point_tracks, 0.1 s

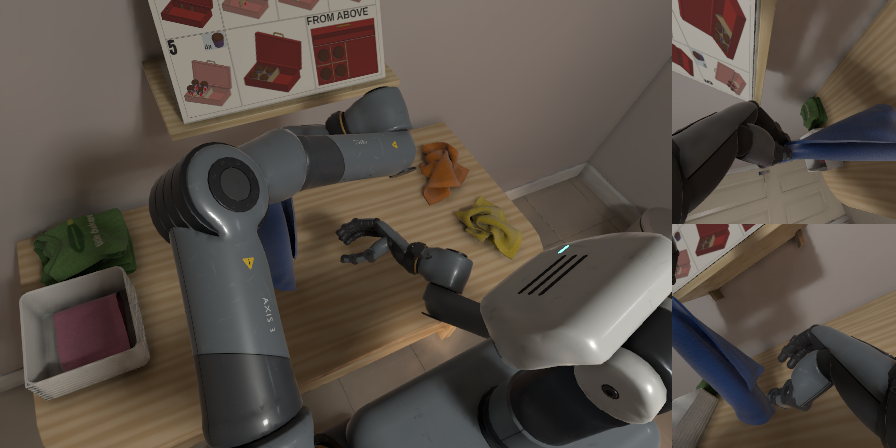R 21 46 944, -94 26 21, -9 -81 59, 43, tips 17 17 124, 26 76 125, 6 77 125, -15 77 121. L -101 -72 785, -53 82 23, 75 58 -32, 0, tips 16 -44 123, 24 -54 126, 6 -51 125, -13 -47 121. Base. Camera 1757, 10 -58 -81
0: (400.3, 229.8, 0.918)
1: (346.6, 257.4, 0.925)
2: (343.4, 232.4, 0.963)
3: (0.017, 0.017, 0.124)
4: (0.026, 0.076, 0.125)
5: (0.006, 0.077, 0.125)
6: (-0.015, 0.077, 0.121)
10: (312.8, 122.4, 0.757)
11: (281.3, 185.0, 0.781)
12: (273.2, 178.7, 0.788)
13: (0.016, -0.044, 0.123)
14: (0.024, -0.054, 0.126)
15: (0.006, -0.051, 0.125)
16: (-0.013, -0.047, 0.121)
base: (0.000, 0.000, 0.000)

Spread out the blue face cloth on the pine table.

0: (398.7, 236.3, 0.911)
1: (342.9, 259.9, 0.923)
2: (342.5, 234.7, 0.961)
5: (0.006, 0.076, 0.125)
10: (311.2, 118.2, 0.762)
11: (283.5, 182.5, 0.784)
12: (274.7, 176.8, 0.790)
13: (0.022, -0.080, 0.103)
14: (0.022, -0.028, 0.114)
15: (0.006, -0.040, 0.119)
